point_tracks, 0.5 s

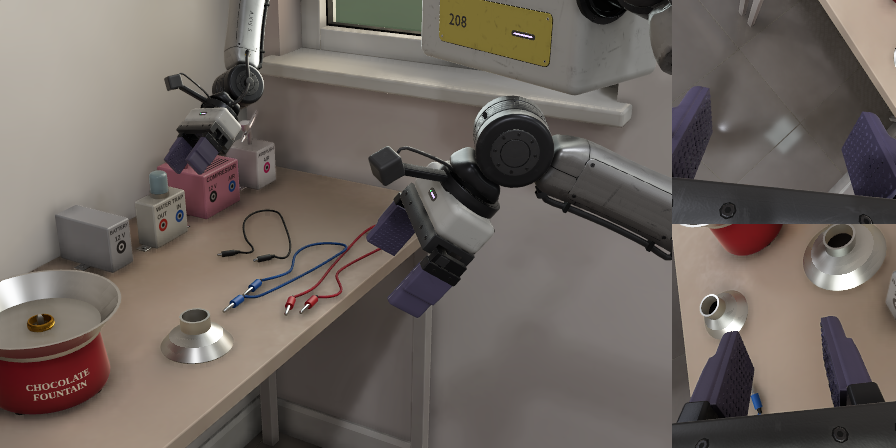R -255 -105 1623, -47 78 -41, -71 -6 70, 50. L 63 45 967, -60 71 36, -17 -56 81, 94. Base. Camera 769, -2 -91 -41
0: (221.5, 109.2, 1.672)
1: (197.7, 161.3, 1.598)
2: (172.7, 160.7, 1.647)
10: (474.5, 180.7, 0.924)
11: (384.9, 235.2, 1.013)
12: (410.3, 302.3, 0.920)
base: (0.000, 0.000, 0.000)

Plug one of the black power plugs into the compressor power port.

0: (270.4, 165.0, 1.726)
1: (224.8, 215.3, 1.692)
2: (216.4, 203.0, 1.754)
10: (475.0, 180.6, 0.923)
11: (385.3, 235.3, 1.013)
12: (410.8, 302.3, 0.920)
